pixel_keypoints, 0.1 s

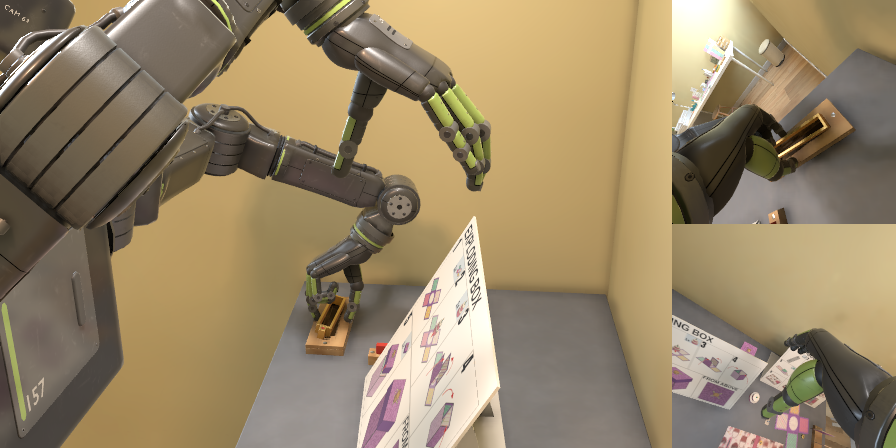R 63 -50 769, 2 93 38, 98 5 -18, 96, tips 15 -12 123, 21 106 124, 4 106 125, -13 107 122, -28 104 102. L -6 146 1418, 0 98 22, 99 4 -16, 22, tips 15 -21 124, 15 -73 126, 7 -44 75, -10 -40 66, -21 -39 60. Base. Camera 1504, -2 -93 -38

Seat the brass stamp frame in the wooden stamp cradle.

R571210500 L499525500510633500487632500t500500500i501500499m500500500r500500500l500500500 B500500500
